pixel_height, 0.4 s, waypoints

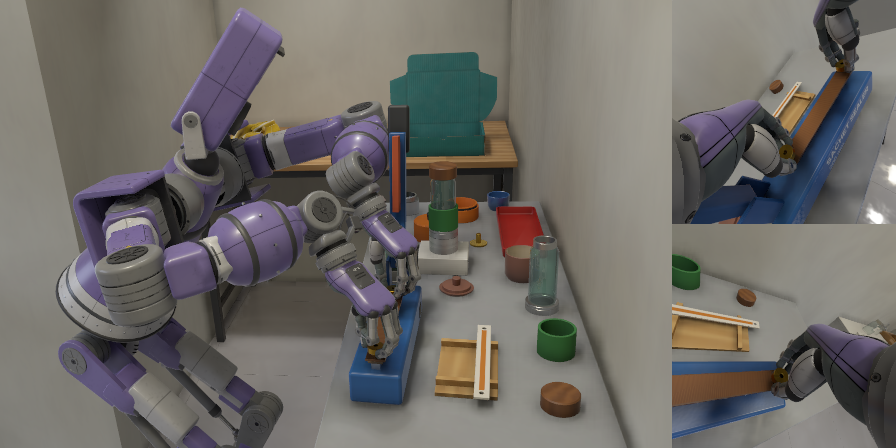R 26 581 952, 0 100 0, 69 0 -73, 23, tips 15 26 125, 23 65 125, 7 63 126, -9 40 66. L 69 581 1147, 0 100 0, -74 0 67, 22, tips 15 -26 125, 24 -62 126, 6 -64 126, -10 -40 66. Base. Camera 682, -2 37 93, 100 6 0

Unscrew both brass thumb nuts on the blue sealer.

R374344100500447500483t500511497i499495498m499494497r500500497 L392287100500448500483t502482495i499507497m500508497r500500496 B500500500
